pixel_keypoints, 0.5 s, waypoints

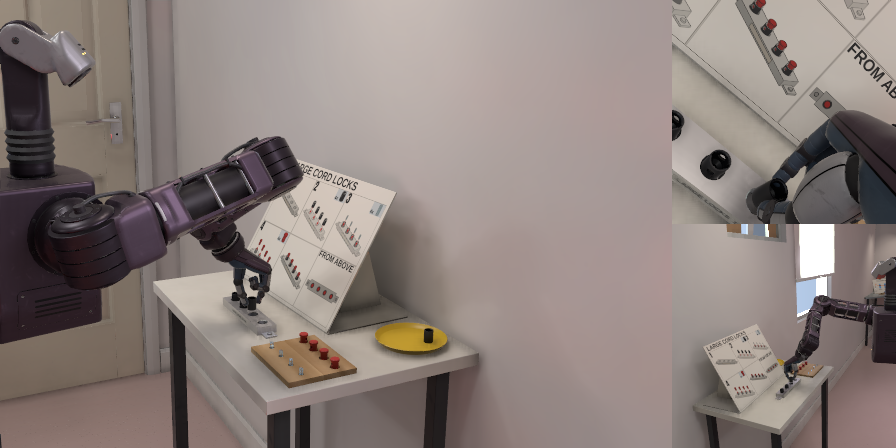R -165 148 1529, -2 97 26, 88 -10 47, 6, tips 13 26 105, 13 52 106, 6 37 57, -9 34 52, -18 33 47. Base. Camera 583, 2 -97 -25

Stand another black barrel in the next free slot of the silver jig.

R417535502412623503421621501t501505499i501496499m500500500r500500500l500500500 B500500500
